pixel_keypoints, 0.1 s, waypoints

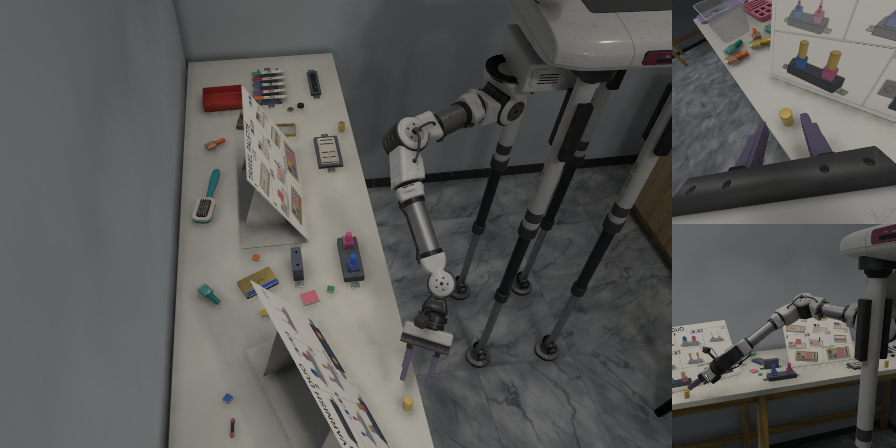R 181 352 1316, -28 96 -8, -94 -26 22, 45. Base. Camera 1271, 1 -68 -74

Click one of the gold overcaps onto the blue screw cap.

R590665502587747502564735501 B500500500
